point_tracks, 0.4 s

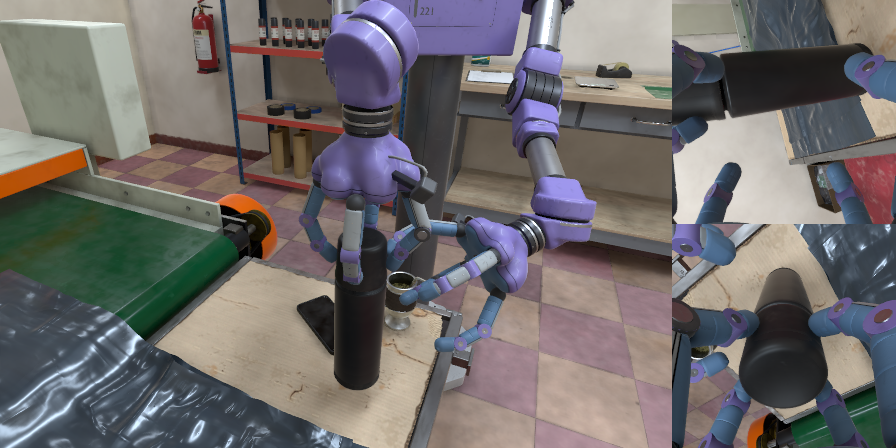R 36 45 598, -1 88 48, -97 -12 21, 65, tips 0 -43 177, 42 0 177, 0 42 177, -43 -1 177. L 127 109 652, -89 45 -11, -1 22 98, 140, tips 0 80 179, 79 0 179, 0 -79 179, -79 0 179. Camera 619, 1 -87 -49
0: (364.0, 175.8, 0.540)
1: (390.5, 259.0, 0.589)
2: (331.3, 250.7, 0.606)
3: (0.000, -0.043, 0.177)
4: (0.042, 0.000, 0.177)
5: (0.000, 0.042, 0.177)
6: (-0.043, -0.001, 0.177)
10: (483.5, 257.8, 0.666)
11: (408.2, 296.3, 0.730)
12: (429.6, 290.2, 0.574)
13: (0.000, 0.080, 0.179)
14: (0.079, 0.000, 0.179)
15: (0.000, -0.079, 0.179)
16: (-0.079, 0.000, 0.179)

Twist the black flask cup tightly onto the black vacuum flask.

0: (392.3, 162.2, 0.526)
1: (410.9, 243.6, 0.587)
2: (360.6, 245.0, 0.582)
3: (0.000, -0.014, 0.164)
4: (0.002, -0.003, 0.155)
5: (-0.004, 0.003, 0.157)
6: (-0.003, 0.001, 0.156)
10: (471.1, 262.6, 0.661)
11: (396.5, 301.1, 0.725)
12: (414.9, 296.3, 0.569)
14: (0.080, 0.000, 0.179)
